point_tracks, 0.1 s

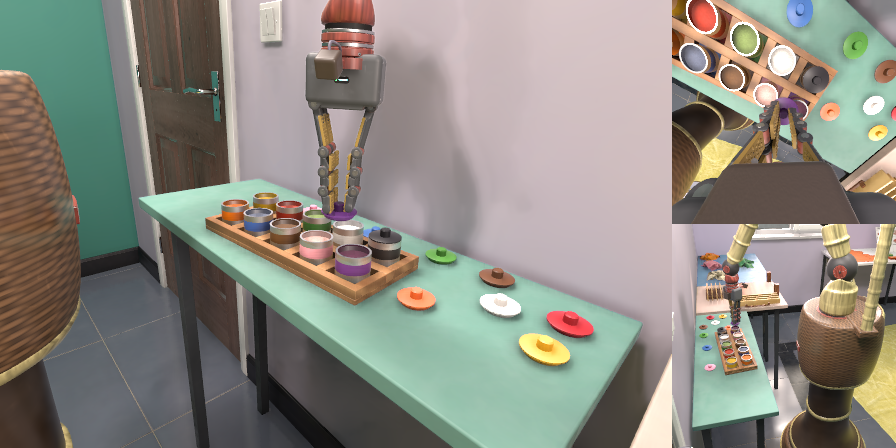R 6 -38 535, -4 93 36, 98 12 -19, 13. Camera 275, 4 -94 -35
0: (343.7, 104.1, 0.493)
1: (327.4, 194.0, 0.539)
2: (351.2, 196.6, 0.532)

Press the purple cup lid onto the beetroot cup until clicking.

0: (358.0, 114.0, 0.477)
1: (341.8, 206.2, 0.522)
2: (363.6, 208.5, 0.516)
